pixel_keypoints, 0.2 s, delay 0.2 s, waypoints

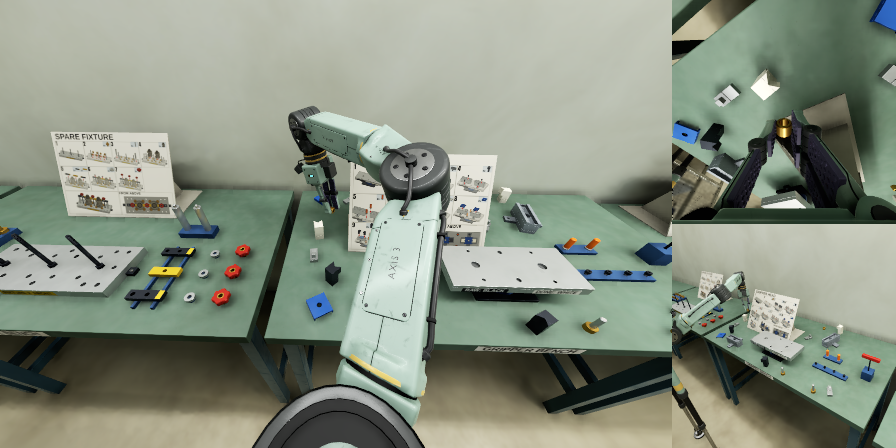R -19 -57 702, 23 81 53, 49 -57 66, 18. Base. Head 1 41. Camera 537, 0 -76 -65

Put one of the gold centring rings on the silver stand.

R490405419494465448497460432 B500500500
